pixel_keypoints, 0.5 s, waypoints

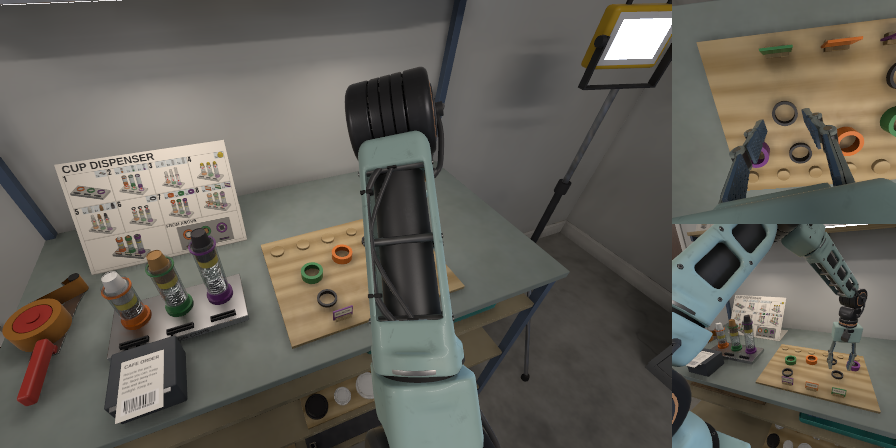R 162 61 879, 0 76 65, -86 33 -39, 64. Base. Camera 691, 0 -76 -65

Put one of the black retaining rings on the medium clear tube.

R562497528568539523545554528 B500500500
